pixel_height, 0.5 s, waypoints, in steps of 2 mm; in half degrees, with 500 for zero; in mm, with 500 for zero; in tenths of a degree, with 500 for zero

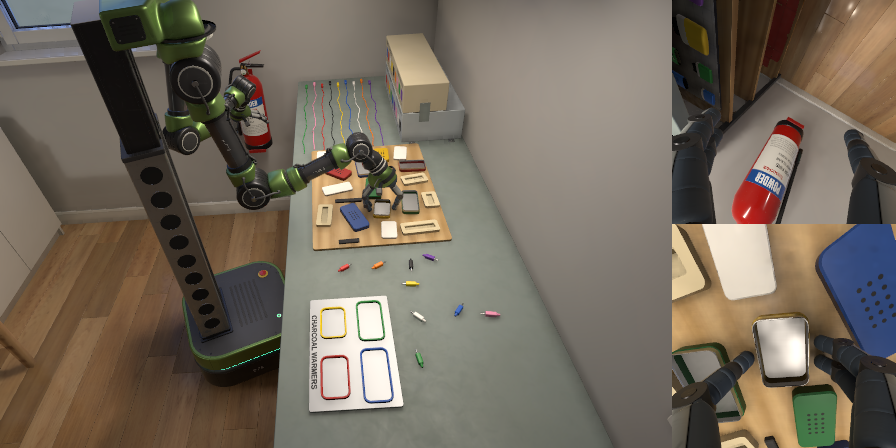R 101 924 1116, 0 100 0, -99 0 12, 63, tips 0 -41 145, 12 40 147, -12 40 147. L -429 948 1725, 18 88 45, -89 33 -30, 126, tips 0 75 145, 12 -74 147, -12 -74 147. Base. Camera 1813, -4 67 75, 100 6 0

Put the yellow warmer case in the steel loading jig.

R381205444500501500471t500533492i500474495m500474495 L250126433 B500500500
